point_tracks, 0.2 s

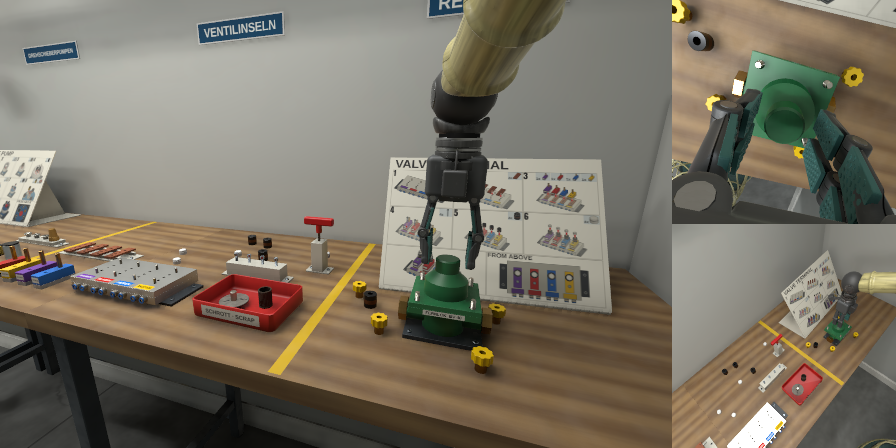R 177 42 522, 0 97 26, 94 9 -34, 52. Base. Camera 321, -1 -96 -26
0: (454.6, 173.2, 0.491)
1: (424.1, 247.5, 0.534)
2: (472.2, 252.8, 0.510)
base: (0.000, 0.000, 0.000)

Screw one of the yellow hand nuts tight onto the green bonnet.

0: (450.8, 153.4, 0.483)
1: (422.0, 230.3, 0.527)
2: (466.9, 235.2, 0.502)
